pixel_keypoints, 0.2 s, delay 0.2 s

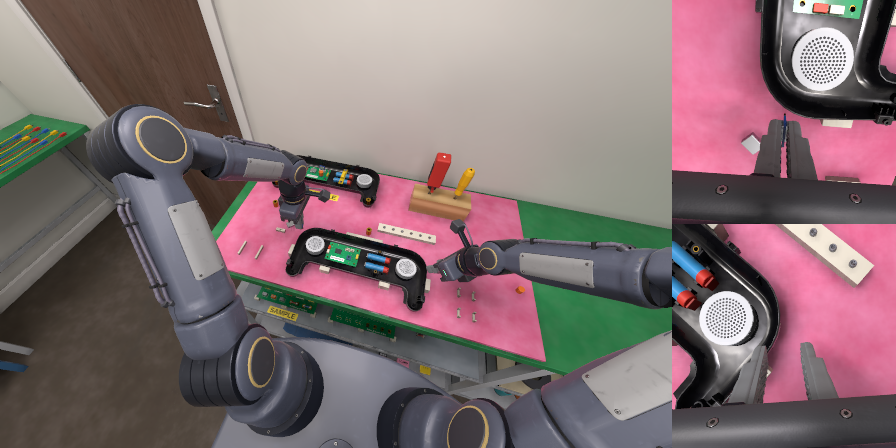R 282 118 714, -22 24 95, 87 -38 30, 29. L -114 -1 791, 0 60 80, -28 76 -58, 5. Base. Camera 716, 0 -61 -80

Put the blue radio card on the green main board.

R660557497624573501640567490 L490475476490516482492511475 B500500500
